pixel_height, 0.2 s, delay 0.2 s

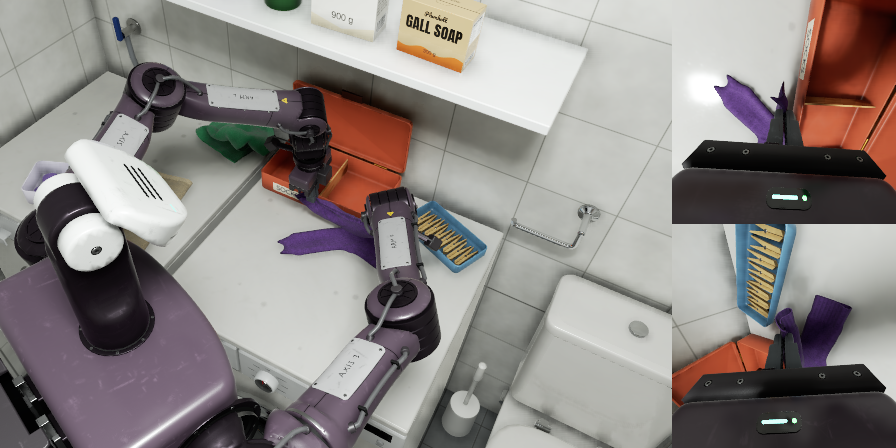R 190 1026 890, 21 82 54, -38 58 -73, 3. L -3 1024 990, 6 99 13, 44 -15 89, 3. Base. Camera 1118, 4 75 66, 100 -5 0

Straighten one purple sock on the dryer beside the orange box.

R397245055497487493497 L305218057507484496497 B500500500
